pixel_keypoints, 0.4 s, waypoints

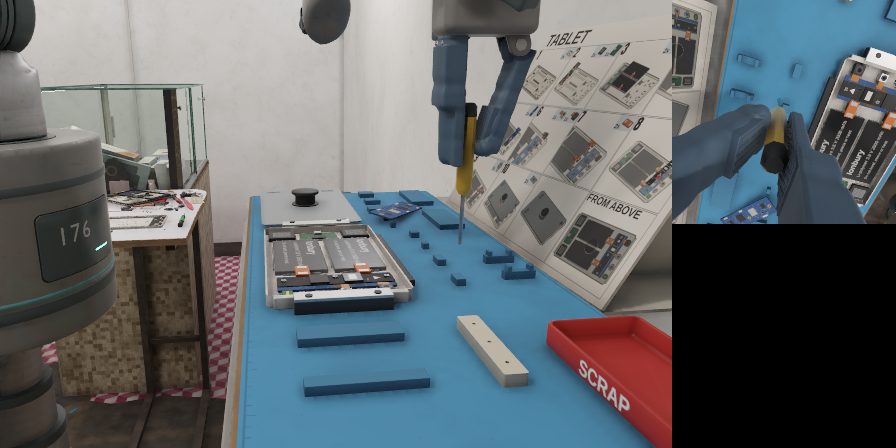R 112 -67 508, 1 97 26, -99 4 -13, 13. Base. Camera 203, 0 -97 -26

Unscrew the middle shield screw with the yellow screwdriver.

R533178450544395452518395454 B500500500
